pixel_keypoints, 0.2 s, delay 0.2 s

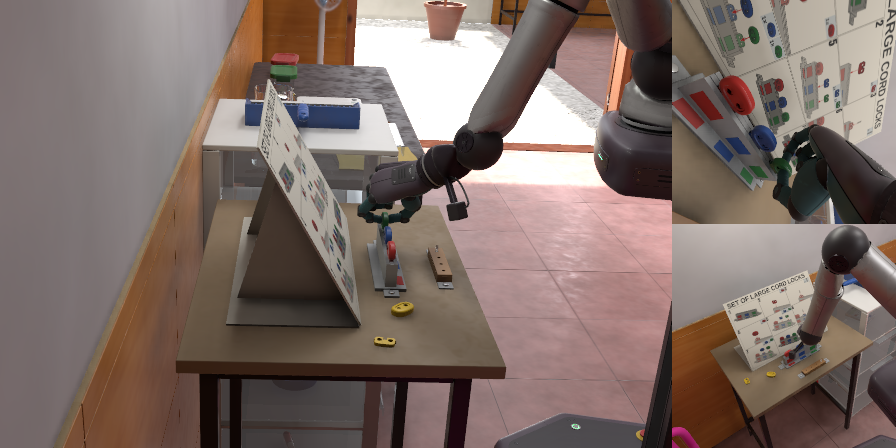R 81 -5 1483, -12 55 83, -99 -9 -8, 1, tips 18 35 106, 20 56 108, 6 45 62, -10 43 56, -22 41 51. Base. Camera 1373, 4 -93 -37

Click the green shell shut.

R558433500550496500541494500t500499500i501501500m500500500r500500500l500500500 B500500500
